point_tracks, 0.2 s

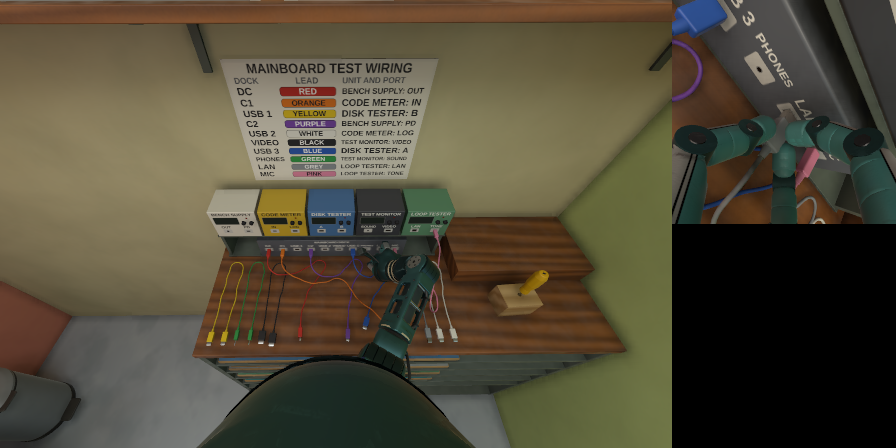R 155 100 887, 2 -21 98, 87 -47 -12, 11, tips 0 -16 152, 9 5 149, -13 7 153. Base. Head 0 50. Camera 807, 0 -64 -77
0: (387.5, 266.1, 0.769)
1: (377.3, 255.1, 0.889)
2: (385.5, 250.8, 0.885)
3: (0.000, -0.016, 0.152)
4: (0.009, 0.005, 0.149)
5: (-0.013, 0.007, 0.153)
base: (0.000, 0.000, 0.000)
head: (0.001, 0.873)

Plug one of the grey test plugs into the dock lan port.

0: (387.5, 266.0, 0.770)
1: (378.7, 254.2, 0.889)
2: (384.0, 251.4, 0.886)
3: (0.000, -0.011, 0.150)
5: (-0.008, 0.003, 0.150)
head: (0.000, 0.871)
